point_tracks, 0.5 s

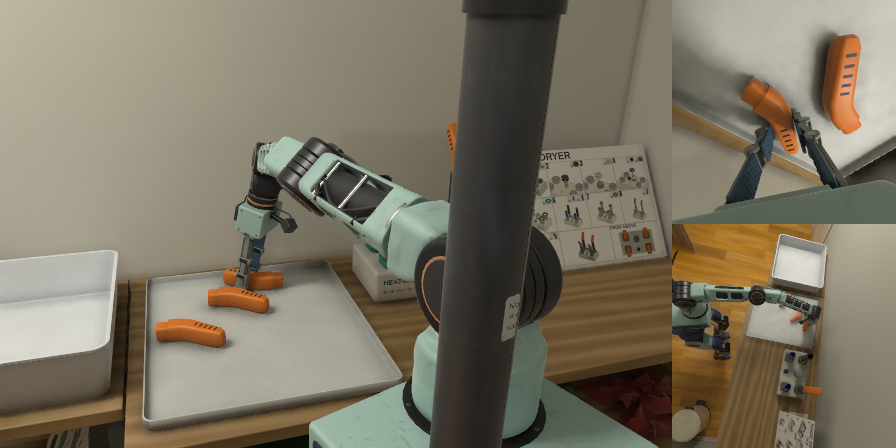R -198 117 1312, -23 88 41, -33 33 -89, 33. Base. Camera 608, 1 -94 -35
0: (255.7, 228.1, 1.262)
1: (251.8, 270.5, 1.335)
2: (240.9, 280.1, 1.288)
base: (0.000, 0.000, 0.000)

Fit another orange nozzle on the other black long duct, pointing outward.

0: (255.6, 228.2, 1.262)
1: (248.4, 273.5, 1.320)
2: (244.3, 277.1, 1.303)
